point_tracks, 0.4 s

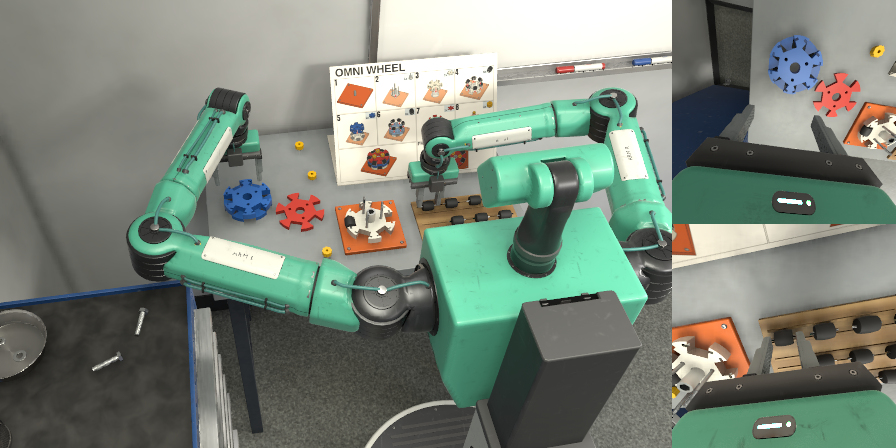R 227 -57 1787, -1 65 76, 99 -12 11, 35. L -224 -108 1670, -1 65 76, 99 -12 11, 85. Base. Camera 1362, 1 -65 -76
0: (433.0, 164.9, 1.695)
1: (416.6, 200.9, 1.784)
2: (438.5, 198.3, 1.790)
10: (231.9, 137.3, 1.579)
11: (260.0, 173.4, 1.676)
12: (214.3, 178.5, 1.664)
base: (0.000, 0.000, 0.000)

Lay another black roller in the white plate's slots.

0: (432.8, 166.2, 1.698)
1: (416.3, 202.1, 1.786)
2: (438.4, 199.5, 1.792)
10: (232.0, 137.3, 1.579)
11: (260.0, 173.3, 1.676)
12: (214.4, 178.5, 1.664)
